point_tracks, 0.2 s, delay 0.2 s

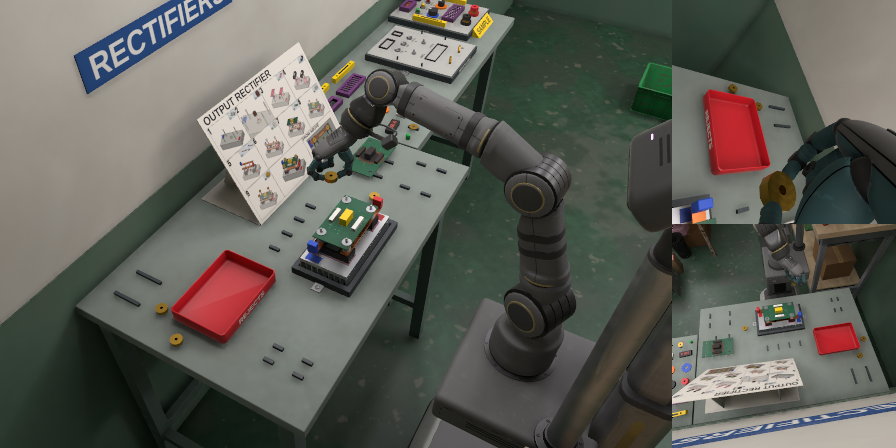R -11 -90 1155, 0 69 72, -98 14 -14, 13, tips 15 22 90, 15 56 92, 5 38 53. Base. Camera 1032, 0 -71 -71
0: (329.0, 128.6, 1.069)
1: (337.5, 176.6, 1.158)
2: (321.4, 178.8, 1.153)
3: (0.015, 0.022, 0.090)
4: (0.015, 0.056, 0.092)
5: (0.005, 0.038, 0.053)
base: (0.000, 0.000, 0.000)

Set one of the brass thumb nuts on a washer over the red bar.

0: (349.9, 154.5, 1.095)
1: (350.6, 198.2, 1.187)
2: (346.6, 204.3, 1.174)
3: (0.015, 0.028, 0.088)
4: (0.016, 0.047, 0.088)
5: (0.005, 0.037, 0.053)
